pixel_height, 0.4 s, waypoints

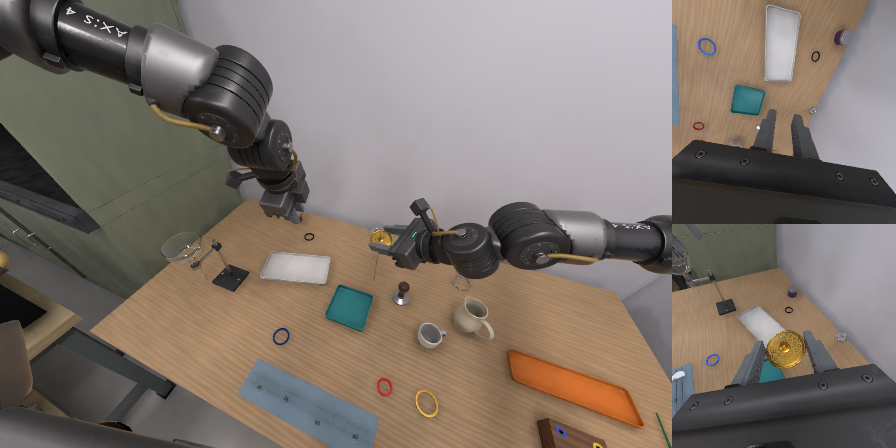R 113 393 394, -55 51 66, 66 -22 72, 54. L -91 325 406, 10 93 36, 23 -38 90, 22. Head 9 41. Camera 712, 0 66 75, 100 0 0

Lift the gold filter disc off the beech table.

R325230320506478497496 L296212387
